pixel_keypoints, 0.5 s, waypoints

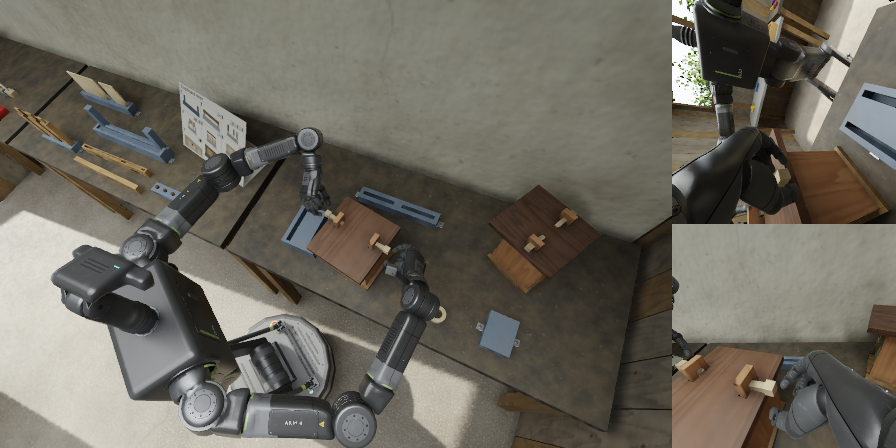R 165 96 1054, -44 -1 90, 59 -76 28, 17, tips 15 25 124, 15 69 126, 7 44 73, -10 41 66, -22 40 59. L -41 -52 1156, 54 65 54, 59 -75 30, 17, tips 15 -24 124, 15 -70 125, 6 -43 74, -10 -40 66, -21 -40 59. Base. Camera 1251, -13 -45 -89

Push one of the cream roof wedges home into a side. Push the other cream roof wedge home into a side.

R583563505550558498557543498t500500500i500500500m500500500r500499501l501499501 L462433517492464505483481502t500500500i500500500m500500500r500500500l500500501 B500500500
